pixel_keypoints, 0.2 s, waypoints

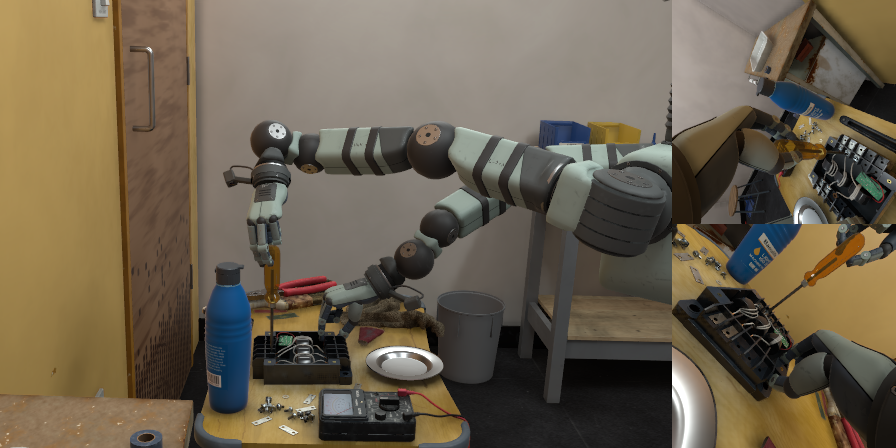R -12 198 1338, -34 92 21, -93 -30 -22, 7, tips 13 25 104, 13 51 106, 6 38 53, -9 36 46. L -109 54 1222, 15 97 20, 16 -22 96, 16, tips 12 -24 104, 20 -50 105, 5 -55 105, -9 -36 47. Camera 566, 3 -97 -26

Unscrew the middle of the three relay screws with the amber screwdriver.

R516576501498670500487666501t503520493i505476488m500500500r500500500 L416436496432543492430548504t501482495i499504499m499514494r500500500
